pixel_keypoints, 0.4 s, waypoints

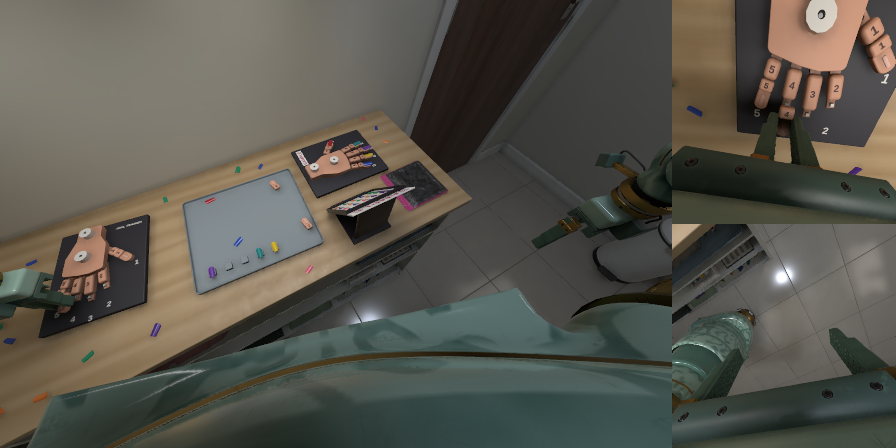R 476 26 464, 0 49 87, 98 -18 10, 110. L -588 167 475, 0 49 87, 96 -24 14, 17. Base. Camera 549, 0 -49 -87

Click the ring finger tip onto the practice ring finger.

R793468500 L158597530236615521225618526 B500500500
